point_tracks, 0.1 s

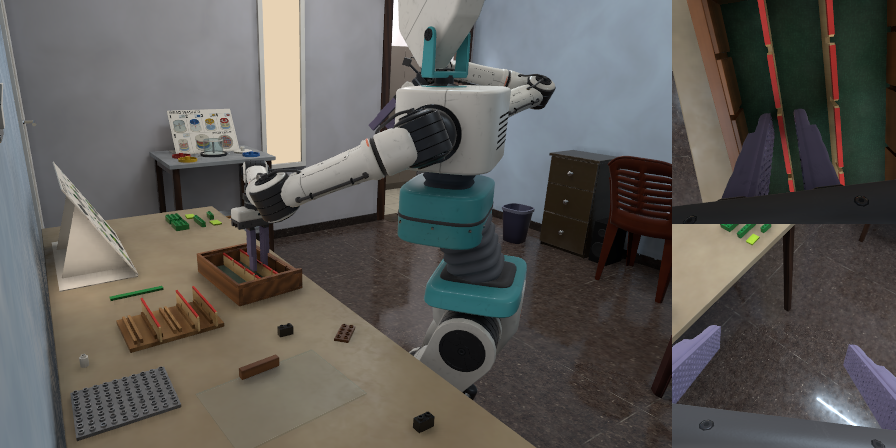R 151 -321 1596, -64 61 46, 47 -16 87, 128. L -211 111 1343, -1 95 30, -80 17 -57, 22. Base. Camera 553, 1 -95 -30
0: (407.3, 97.9, 1.541)
1: (372.0, 124.3, 1.532)
2: (389.8, 125.1, 1.660)
10: (256.6, 221.9, 1.307)
11: (251.3, 265.2, 1.331)
12: (264.9, 261.9, 1.355)
base: (0.000, 0.000, 0.000)

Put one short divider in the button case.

0: (407.4, 97.9, 1.541)
1: (372.1, 124.3, 1.532)
2: (389.8, 125.1, 1.660)
10: (256.5, 218.9, 1.304)
11: (251.2, 262.3, 1.329)
12: (264.8, 259.0, 1.353)
